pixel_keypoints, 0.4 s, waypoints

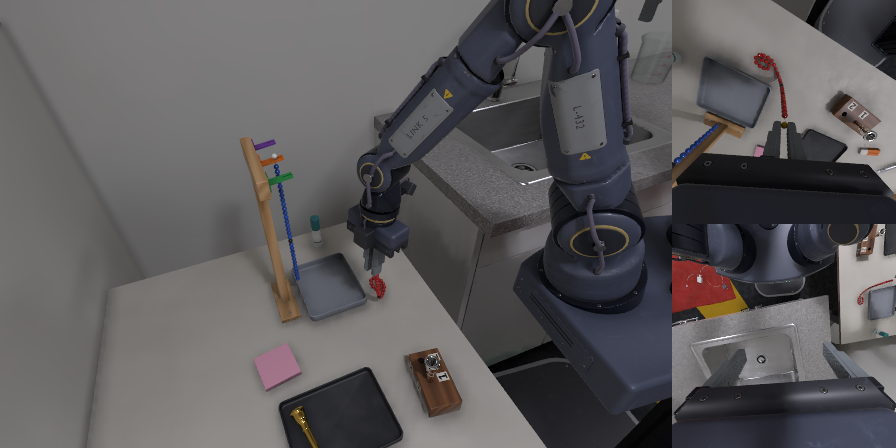R 485 -355 660, 7 77 64, -97 20 -14, 110. L 73 83 751, -2 79 62, 67 47 -58, 8. Camera 717, -7 -77 -64

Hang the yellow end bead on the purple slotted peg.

R810102500810185500745199500 L543359397530459397523450396
